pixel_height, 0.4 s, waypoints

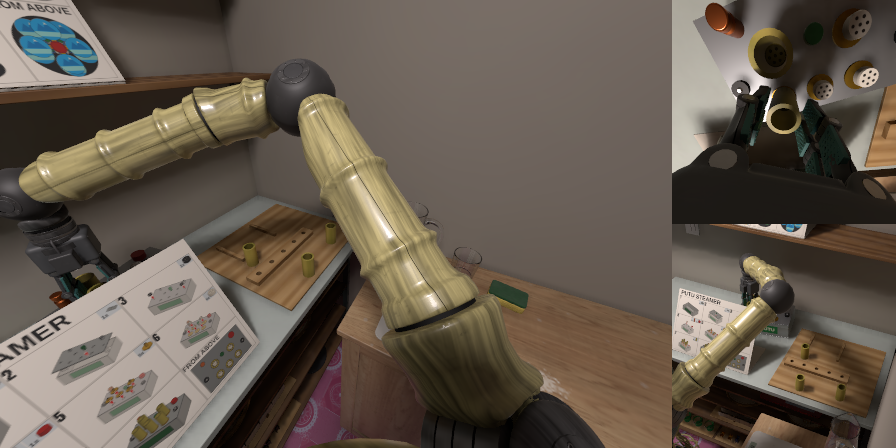R -512 416 357, 0 100 -1, 80 1 60, 45. Base. Camera 574, 0 56 83, 100 0 0

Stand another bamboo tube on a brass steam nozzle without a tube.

R093280185500498500508 B500500500
